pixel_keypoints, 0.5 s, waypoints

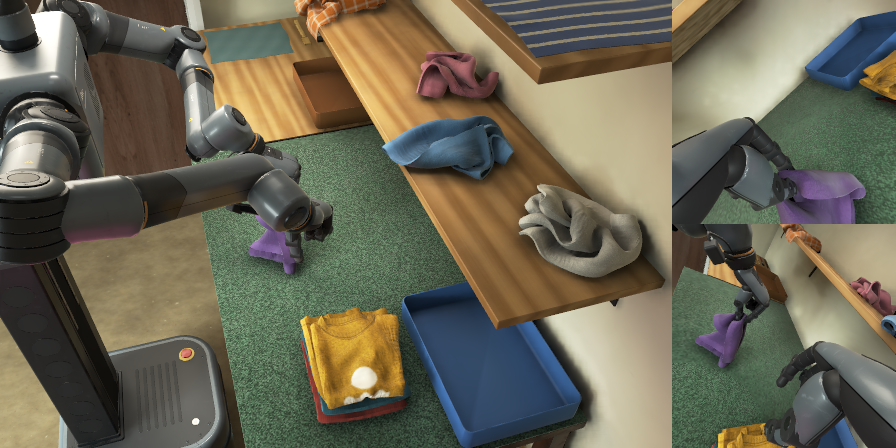R -55 39 1131, 1 73 68, 40 -63 67, 25, tips 17 18 123, 26 75 125, 6 44 75, -13 41 66. L -114 -56 1378, 1 74 68, -99 12 -11, 0, tips 16 -36 124, 24 -52 125, 6 -45 63, -14 -43 56. Base. Camera 1070, -2 -73 -68

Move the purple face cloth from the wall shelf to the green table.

R466456500465540502473519498t500500500i500500500m500500500r500500499 L503434568498495563509492565t502484494i499515493m500500500r500500500 B500500500
